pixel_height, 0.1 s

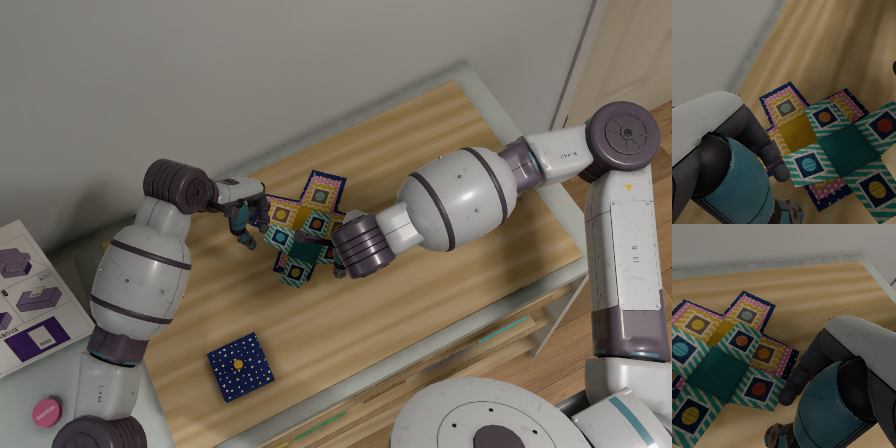R -89 1205 510, -28 94 -18, 29 26 92, 12, tips 22 36 154, 23 81 155, 9 54 93. L -264 1202 576, 10 94 -33, -40 -27 -87, 12, tips 22 -35 154, 23 -81 155, 9 -54 93. Base. Camera 1342, -8 90 44, 100 9 0

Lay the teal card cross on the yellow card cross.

R344237137501498501501t500500500i500500500m500500501 L256211139501497501499t499501499i499500500m500500500 B500500500
